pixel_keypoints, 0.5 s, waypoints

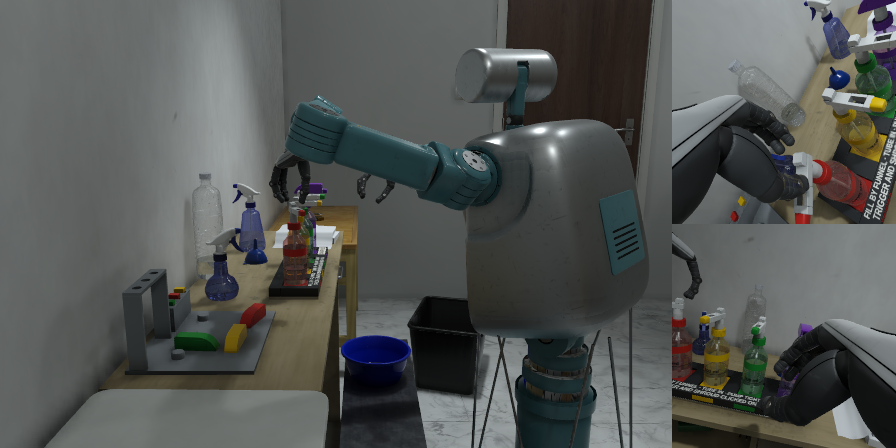R 101 -80 1675, -41 86 -31, -91 -38 16, 32, tips 15 24 124, 21 70 125, 4 71 125. L -104 -64 1415, 2 98 21, 83 10 -54, 37, tips 15 -21 124, 24 -73 126, 6 -73 125. Base. Camera 1225, -2 -98 -21

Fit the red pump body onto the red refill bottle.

R550405500t500500500i500500500m500500500 L455390501470463518444465484t500500500i500500500m500500500
